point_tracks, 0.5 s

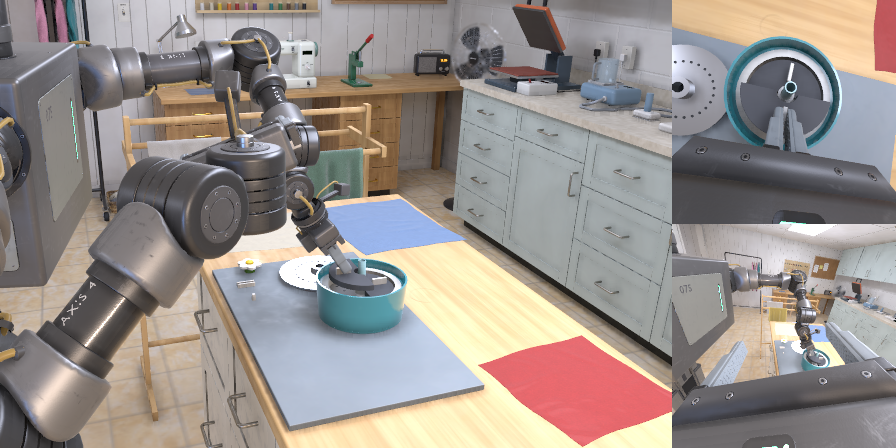R -119 -94 830, -19 -29 94, 92 -38 6, 110. L 15 83 1412, 47 74 48, 35 35 -87, 5. Base. Camera 713, 2 -93 -36
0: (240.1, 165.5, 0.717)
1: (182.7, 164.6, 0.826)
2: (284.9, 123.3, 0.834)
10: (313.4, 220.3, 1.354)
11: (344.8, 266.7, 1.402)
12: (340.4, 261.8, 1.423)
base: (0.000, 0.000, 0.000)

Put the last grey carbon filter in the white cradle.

0: (239.9, 165.6, 0.717)
1: (182.5, 164.6, 0.825)
2: (284.8, 123.4, 0.834)
10: (313.0, 225.9, 1.359)
11: (344.1, 271.6, 1.407)
12: (340.6, 267.7, 1.425)
